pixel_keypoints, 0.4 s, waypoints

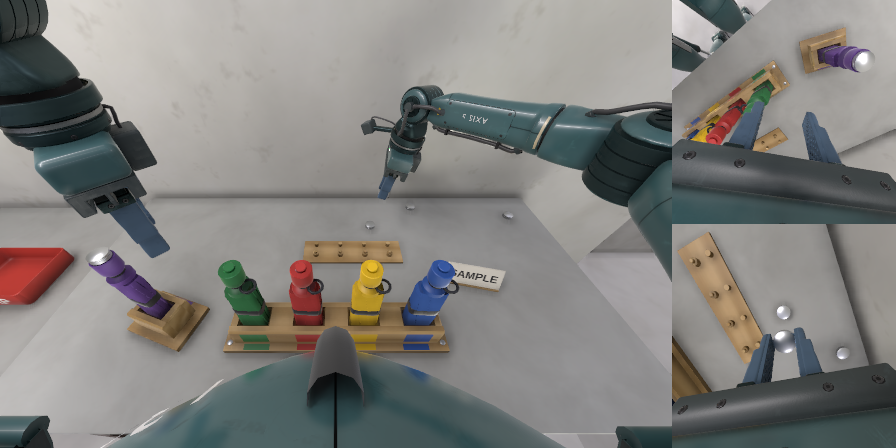R 118 -85 601, -20 65 73, 20 -70 68, 26. L -221 9 285, 1 71 70, -68 -51 52, 48. Base. Head 0 45. Camera 498, 0 -71 -71

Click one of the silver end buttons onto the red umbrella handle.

R543372237527465271523456249 L233360500 B500500500
